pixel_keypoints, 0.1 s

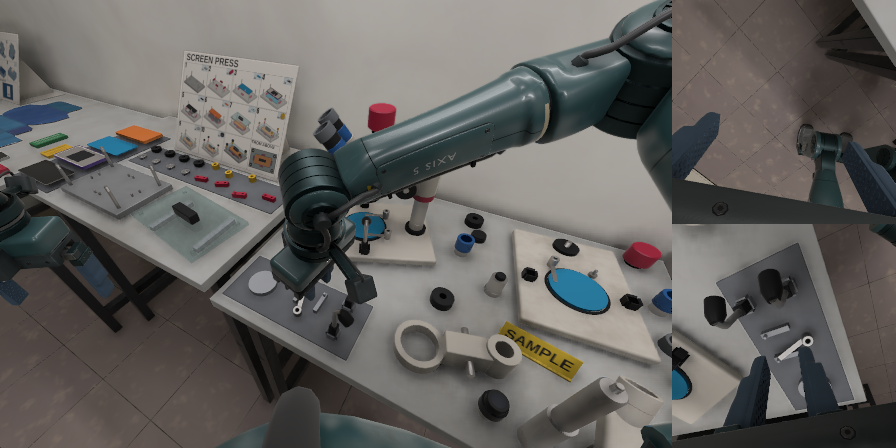R -30 92 439, -4 60 80, -63 61 -48, 27. L -403 98 416, -1 76 65, 99 -7 9, 110. Base. Camera 1233, 0 -76 -65

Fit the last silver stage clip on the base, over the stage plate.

R454553555470591544449621549 L163507499273592500177604500 B500500500
